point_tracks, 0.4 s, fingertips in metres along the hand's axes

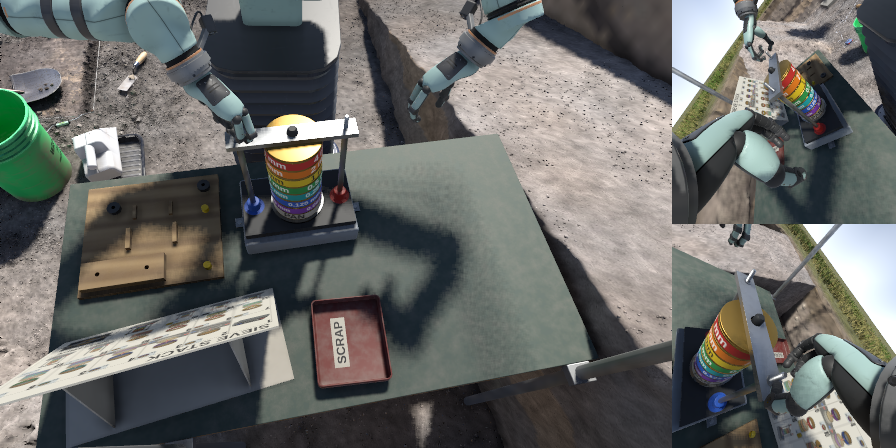R -168 -149 693, -4 46 89, 76 59 -27, 14, tips 15 21 91, 15 58 92, 5 37 64. L 167 -212 756, -4 46 89, 86 -44 27, 42, tips 13 -12 104, 18 -67 105, 3 -67 105. Base. Camera 1587, 4 -46 -89
0: (220.0, 78.5, 0.587)
1: (227.6, 128.6, 0.697)
2: (241.7, 139.2, 0.688)
3 thumb: (0.015, 0.021, 0.091)
4 index: (0.015, 0.058, 0.092)
5 middle: (0.005, 0.037, 0.064)
10: (444.7, 52.9, 0.649)
11: (440.0, 100.9, 0.764)
12: (412.8, 113.2, 0.747)
13 thumb: (0.013, -0.012, 0.104)
14 index: (0.018, -0.067, 0.105)
15 middle: (0.003, -0.067, 0.105)
base: (0.000, 0.000, 0.000)

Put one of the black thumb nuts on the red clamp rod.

0: (214.7, 59.2, 0.557)
1: (223.5, 114.7, 0.667)
2: (238.3, 125.7, 0.658)
5 middle: (0.005, 0.037, 0.063)
10: (444.6, 52.8, 0.649)
11: (440.0, 100.9, 0.764)
12: (412.7, 113.2, 0.747)
14 index: (0.018, -0.066, 0.105)
